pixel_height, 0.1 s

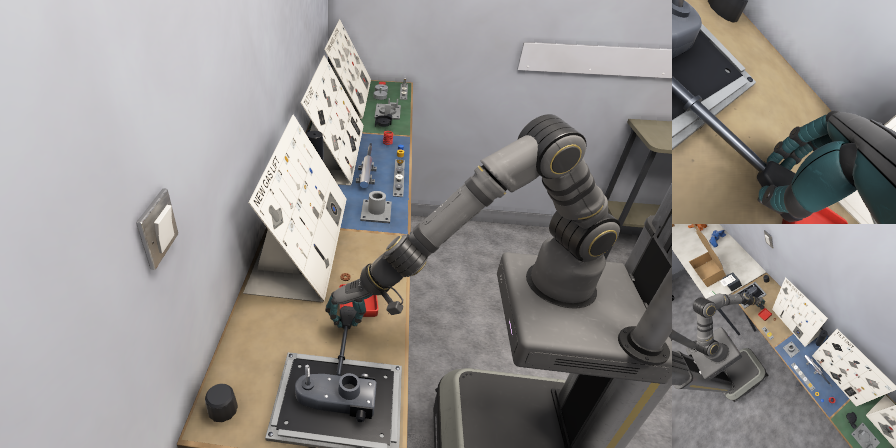R 29 772 674, -1 100 -1, -99 0 17, 19, tips 12 22 104, 21 51 105, 6 56 105. Base. Camera 807, 1 61 80, 100 -1 0

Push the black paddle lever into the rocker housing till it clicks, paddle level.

R345321036500500500485t503517495i498492497m499492497 B500500500
